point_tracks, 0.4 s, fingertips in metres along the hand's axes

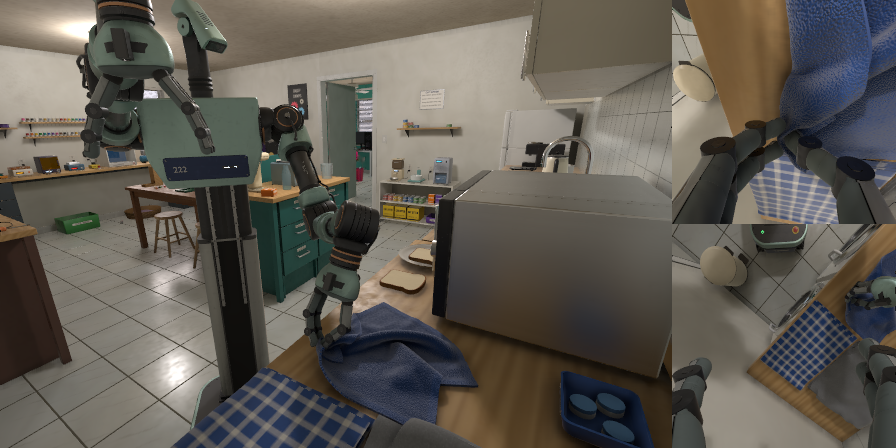R -257 -110 453, 3 96 29, 98 -8 19, 126, tips 0 -75 146, 12 74 147, -12 74 147. L -28 221 628, -29 96 4, 81 26 -52, 0, tips 0 9 147, 12 -6 148, -12 -7 147. Camera 1347, -3 -96 -29
0: (132.5, 48.0, 0.418)
1: (91.2, 146.1, 0.439)
2: (205.6, 142.1, 0.467)
3 thumb: (0.000, -0.075, 0.146)
4 index: (0.012, 0.074, 0.147)
5 middle: (-0.012, 0.074, 0.147)
10: (338.4, 278.3, 0.624)
11: (324.7, 339.9, 0.623)
12: (316.5, 335.3, 0.633)
13 thumb: (0.000, 0.009, 0.147)
14 index: (0.012, -0.006, 0.148)
15 middle: (-0.012, -0.007, 0.147)

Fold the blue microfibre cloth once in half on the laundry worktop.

0: (132.9, 48.0, 0.419)
1: (91.5, 146.0, 0.439)
2: (205.9, 142.1, 0.467)
10: (338.3, 278.0, 0.650)
11: (323.2, 338.2, 0.639)
12: (314.4, 333.9, 0.647)
13 thumb: (0.000, 0.013, 0.145)
14 index: (0.012, -0.013, 0.146)
15 middle: (-0.012, -0.013, 0.146)
